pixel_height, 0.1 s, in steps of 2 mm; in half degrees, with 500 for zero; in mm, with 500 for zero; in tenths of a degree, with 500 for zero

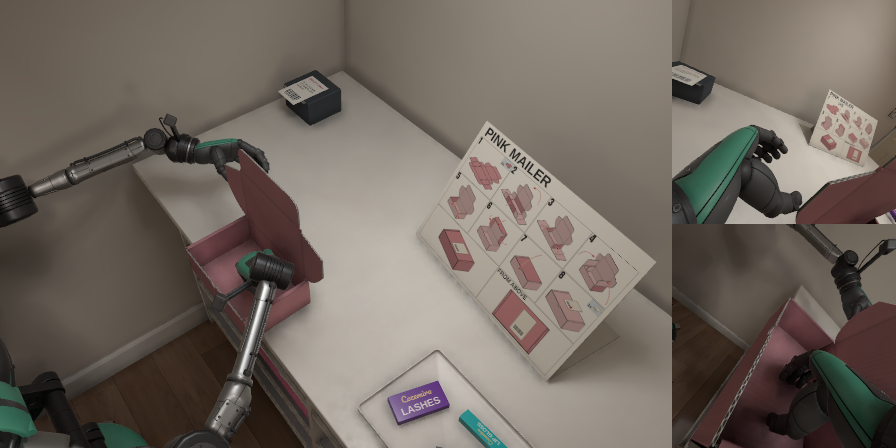R -182 1002 706, 9 99 7, -55 -1 83, 50, tips 15 14 125, 21 78 126, 4 80 125, -13 80 122, -28 82 110. L -207 894 940, 66 36 -65, -71 4 -70, 56, tips 15 -11 124, 21 -83 125, 4 -82 125, -13 -83 122, -27 -85 109. Base. Camera 1820, -2 75 66, 100 2 0

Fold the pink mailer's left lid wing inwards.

R259296401498500500505t501499500i501509501m500500500r500500500l500500500 L249177462499501501501t500500500i500500500m500500500r500500500 B500500500
